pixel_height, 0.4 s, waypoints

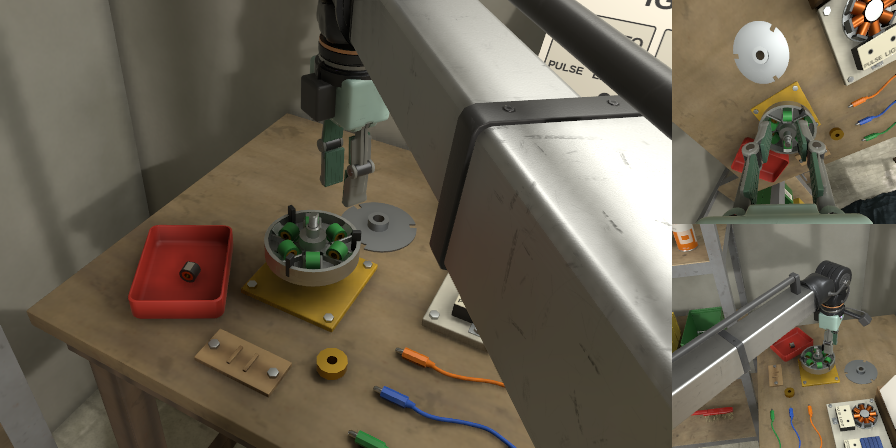R 26 354 518, 0 100 0, 54 0 -84, 32. Base. Camera 481, 3 62 78, 100 -5 0

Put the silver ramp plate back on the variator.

R381187065499488500515
